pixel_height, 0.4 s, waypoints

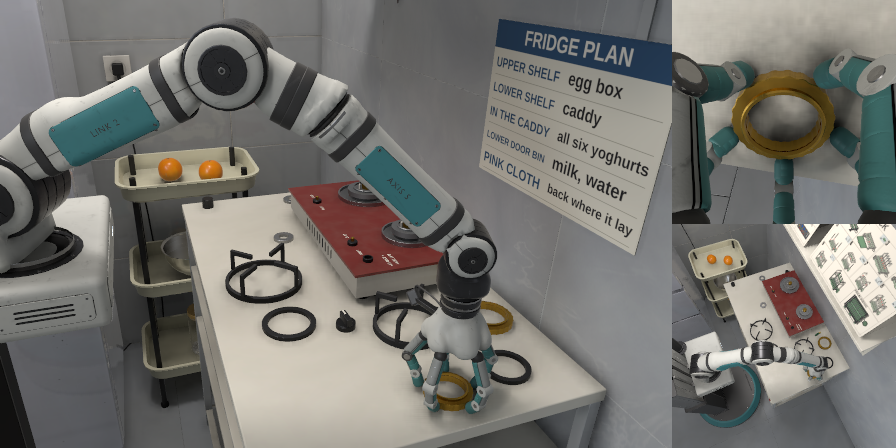R 193 611 698, 0 100 0, 94 0 -34, 80, tips 0 -48 147, 45 -15 147, 28 39 146, -29 39 147, -45 -15 147. Base. Camera 626, 1 42 91, 100 -2 0

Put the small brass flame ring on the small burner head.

R447386014500500500478t500520494i474509492m484478492r516478492l526509492 B500500500
